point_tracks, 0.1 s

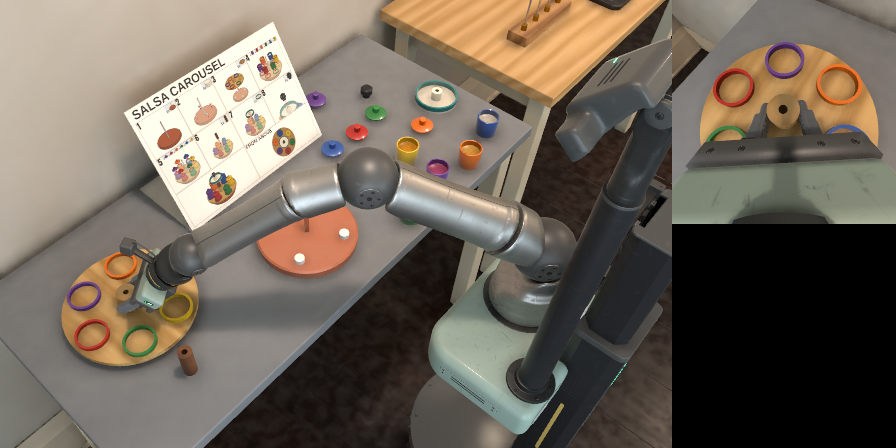R -416 146 1368, -69 41 59, 8 -78 63, 39. Base. Camera 1203, 0 -63 -78
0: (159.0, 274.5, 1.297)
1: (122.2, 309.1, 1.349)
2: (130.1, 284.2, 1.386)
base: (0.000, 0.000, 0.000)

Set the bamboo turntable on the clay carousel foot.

0: (164.7, 257.7, 1.270)
1: (127.7, 290.9, 1.326)
2: (133.9, 271.2, 1.356)
